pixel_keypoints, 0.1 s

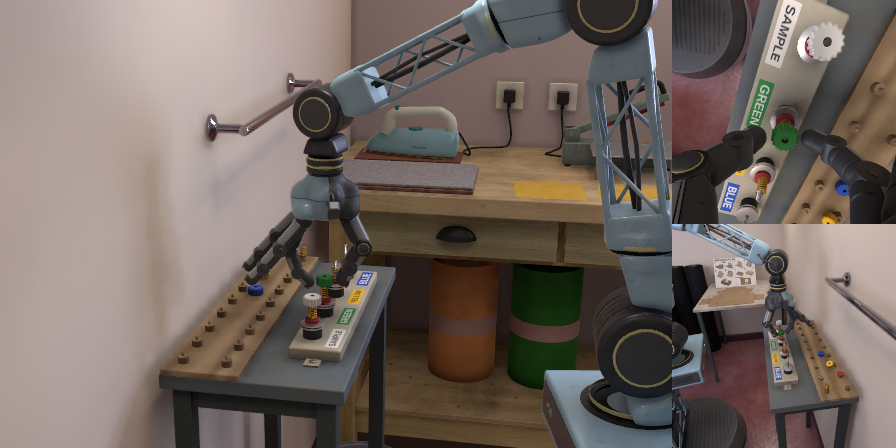R -18 85 1559, 0 96 28, -99 3 -10, 35, tips 0 -31 175, 30 122 159, 0 28 178, -30 125 157. Camera 607, 0 -96 -28

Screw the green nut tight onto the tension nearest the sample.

R487471499501573498473575499t500504500i500503497m500496500r500500501
